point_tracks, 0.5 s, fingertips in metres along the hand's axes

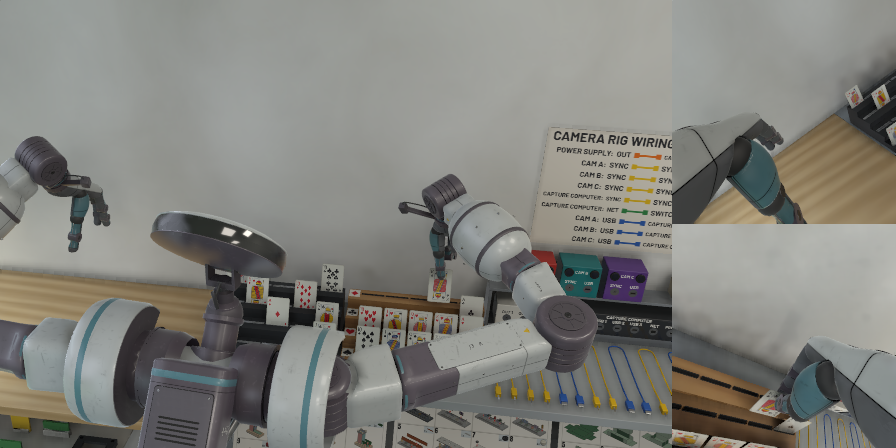R 272 119 1893, -1 97 26, 34 -24 91, 0, tips 21 47 154, 25 63 155, 9 54 86. L -592 19 1772, -4 90 44, -20 42 -89, 119, tips 21 14 152, 30 -130 154, 6 -130 154. Camera 1117, 4 -90 -44
0: (443.3, 224.1, 1.862)
1: (440.4, 270.5, 1.884)
2: (442.1, 268.2, 1.902)
3 thumb: (0.021, 0.047, 0.154)
4 index: (0.025, 0.063, 0.155)
5 middle: (0.009, 0.054, 0.086)
10: (82.0, 184.6, 1.720)
11: (72.8, 243.7, 1.710)
12: (101.6, 218.7, 1.833)
13 thumb: (0.021, 0.014, 0.152)
14 index: (0.030, -0.130, 0.154)
15 middle: (0.006, -0.130, 0.154)

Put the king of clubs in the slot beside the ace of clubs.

0: (450.0, 239.1, 1.864)
1: (447.4, 285.3, 1.886)
2: (449.0, 282.9, 1.904)
3 thumb: (0.022, 0.052, 0.152)
4 index: (0.026, 0.061, 0.155)
10: (82.0, 184.6, 1.720)
11: (72.7, 243.7, 1.710)
12: (101.4, 218.8, 1.834)
